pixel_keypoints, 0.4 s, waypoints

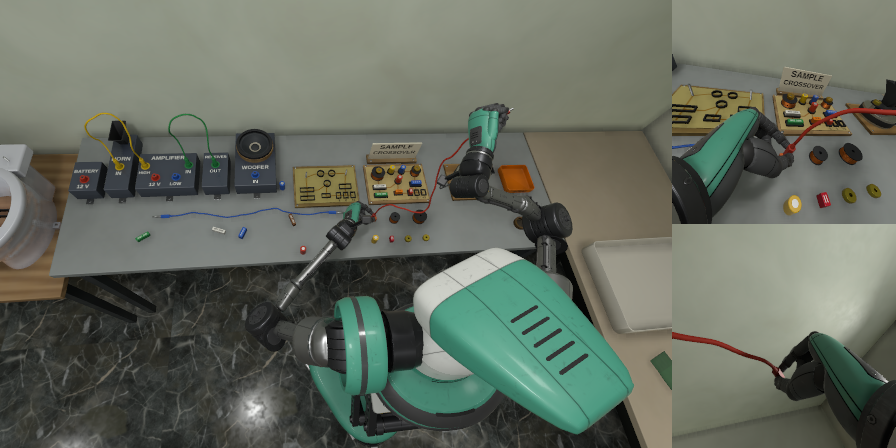R 397 -263 852, 80 -46 39, -43 -89 -16, 0, tips 14 36 124, 16 58 125, 7 45 63, -11 43 57, -22 42 51. L 127 -30 1266, 68 14 72, 23 89 -39, 1, tips 14 -35 124, 16 -57 126, 6 -45 63, -10 -43 56, -21 -41 51. Base. Camera 2003, 10 -42 -90

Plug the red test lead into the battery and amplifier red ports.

R631364515655362546654351547t502507498i501493498m500500500r500500500l500500500 L504479493527488495525484491t502493498i501507498m500500501r500500500l500500500 B500500500
